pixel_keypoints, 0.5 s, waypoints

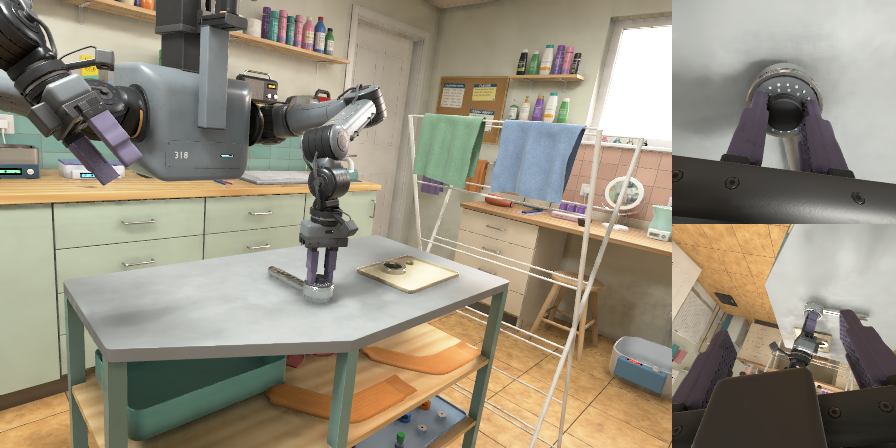R -323 -86 622, 54 78 32, -68 18 71, 94. L -35 114 925, -10 97 23, -91 0 -42, 29. Base. Camera 380, 10 -97 -23

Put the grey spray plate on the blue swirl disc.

L488498501470579497496576504
